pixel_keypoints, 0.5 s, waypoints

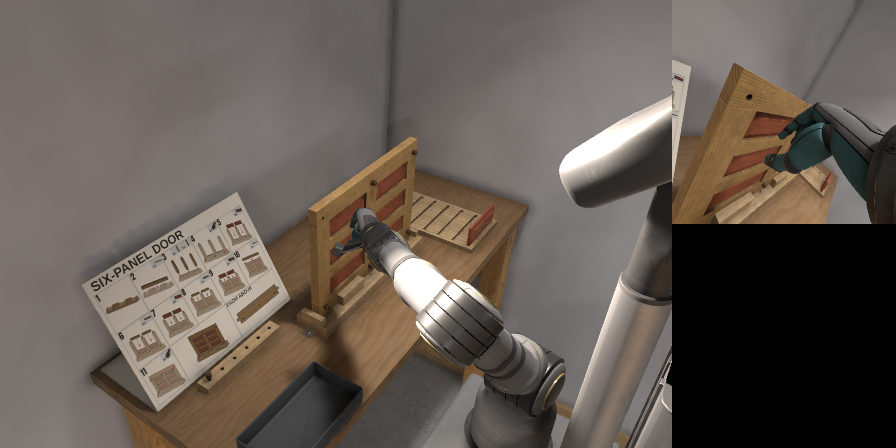R 35 20 1239, -31 37 88, 11 -90 41, 16, tips 13 19 105, 13 60 106, 5 36 63. Base. Camera 979, 0 -83 -56

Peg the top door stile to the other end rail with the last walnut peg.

R459555442461598451455579448t500500500i500500500m500500500 B500500500
